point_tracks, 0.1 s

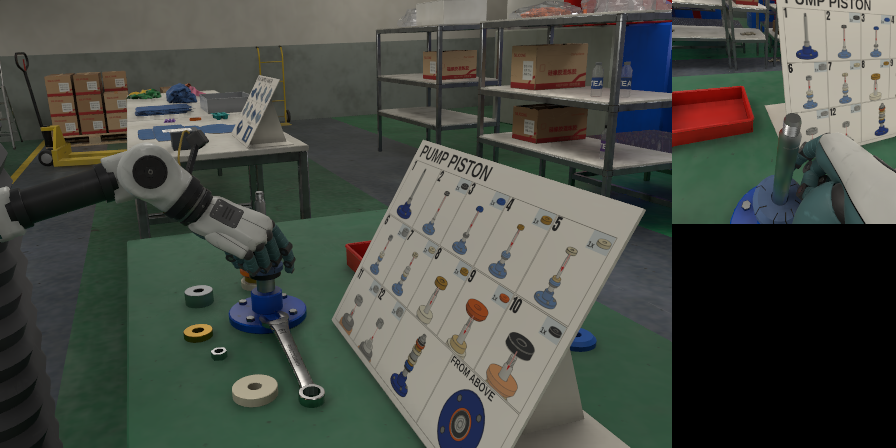R -110 60 933, 20 69 70, 94 6 -33, 46, tips 15 5 124, 15 88 125, 7 44 74, -10 40 66, -21 39 59. Base. Camera 1209, -4 -96 -29
0: (237.9, 206.4, 0.849)
1: (242.7, 261.0, 0.944)
2: (282.4, 264.5, 0.922)
3: (0.015, 0.005, 0.124)
4: (0.015, 0.088, 0.125)
5: (0.007, 0.044, 0.074)
6: (-0.010, 0.040, 0.066)
7: (-0.021, 0.039, 0.059)
base: (0.000, 0.000, 0.000)

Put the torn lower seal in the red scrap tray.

0: (237.9, 206.5, 0.849)
1: (245.0, 261.3, 0.942)
2: (279.8, 264.4, 0.923)
3: (0.015, 0.010, 0.124)
4: (0.015, 0.082, 0.125)
6: (-0.010, 0.040, 0.065)
7: (-0.022, 0.039, 0.059)
